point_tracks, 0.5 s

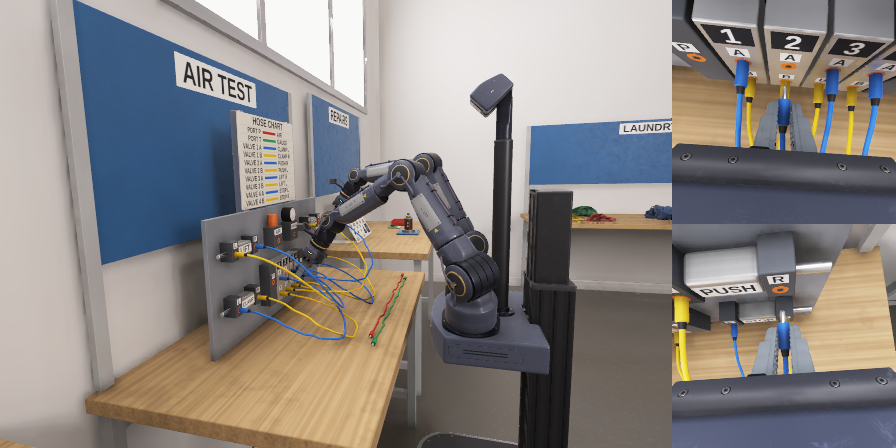R -22 -20 1742, -53 80 28, 29 -14 95, 12. L -127 174 1408, -52 81 28, 29 -14 95, 12. Base. Camera 511, -3 -99 -14
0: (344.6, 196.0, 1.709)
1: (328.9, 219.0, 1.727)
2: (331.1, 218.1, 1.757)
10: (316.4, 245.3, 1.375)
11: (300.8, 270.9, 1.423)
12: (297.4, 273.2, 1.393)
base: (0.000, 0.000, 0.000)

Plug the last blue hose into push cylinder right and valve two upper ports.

0: (340.3, 194.8, 1.713)
1: (327.1, 218.8, 1.735)
2: (328.5, 218.2, 1.754)
10: (312.7, 244.2, 1.380)
11: (298.0, 271.1, 1.422)
12: (295.8, 272.6, 1.402)
